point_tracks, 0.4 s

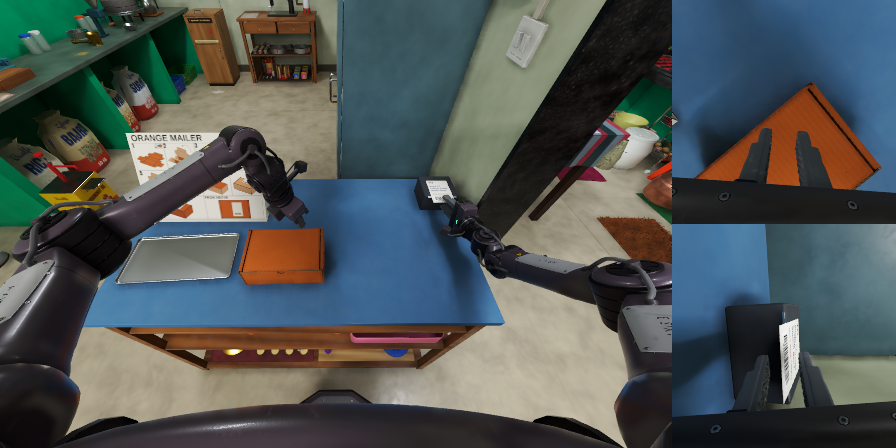R 377 -73 841, -18 -60 78, -4 -78 -62, 28. L -110 -10 700, 18 45 87, 73 53 -43, 23. Base. Head 0 50. Camera 1478, 0 -64 -77
0: (465.3, 222.6, 0.748)
1: (442.9, 207.4, 0.856)
2: (446.2, 195.7, 0.827)
10: (280.8, 196.5, 0.595)
11: (301.7, 223.5, 0.691)
12: (291.6, 215.7, 0.709)
base: (0.000, 0.000, 0.000)
head: (-0.002, 0.872)

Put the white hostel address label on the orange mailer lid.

0: (464.6, 221.1, 0.752)
1: (442.6, 205.5, 0.859)
2: (445.6, 194.9, 0.832)
10: (280.9, 196.5, 0.595)
11: (301.7, 223.5, 0.691)
12: (291.7, 215.7, 0.709)
